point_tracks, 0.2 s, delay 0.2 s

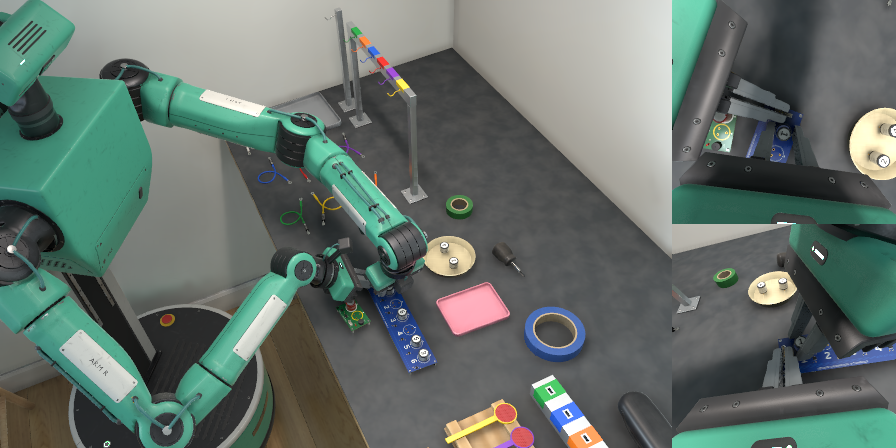R 84 121 1416, 80 18 57, 33 66 -67, 4. L 111 132 1400, -5 44 90, 86 -43 26, 26. Camera 1146, -11 -68 -73
0: (328.8, 272.0, 1.348)
1: (372.3, 275.6, 1.424)
2: (376.5, 283.9, 1.408)
10: (395.1, 263.5, 1.293)
11: (397.0, 280.5, 1.406)
12: (378.4, 290.6, 1.394)

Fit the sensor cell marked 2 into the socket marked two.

0: (328.8, 271.9, 1.348)
1: (372.6, 276.3, 1.423)
2: (376.1, 283.1, 1.409)
10: (395.0, 259.5, 1.284)
11: (396.8, 276.9, 1.398)
12: (378.1, 286.9, 1.386)
